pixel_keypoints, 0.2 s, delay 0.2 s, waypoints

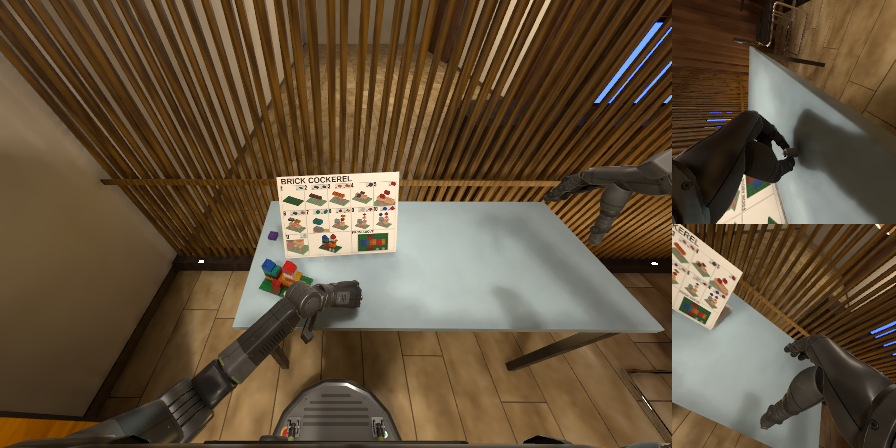R 467 -17 444, 0 69 73, 0 -73 69, 96, tips 15 -12 123, 21 106 124, 4 106 125, -13 107 122, -28 104 102. L 45 225 729, 13 6 99, -98 -13 13, 3, tips 15 -34 124, 16 -60 125, 7 -44 64, -10 -41 57, -21 -41 52. Base. Head 0 46. Camera 706, 0 -68 -73

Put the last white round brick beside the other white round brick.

R790406498756520500714458499 L509613482509597484513598486t502488496i502512496m500499499r500498499l500500500 B500500500 E496497
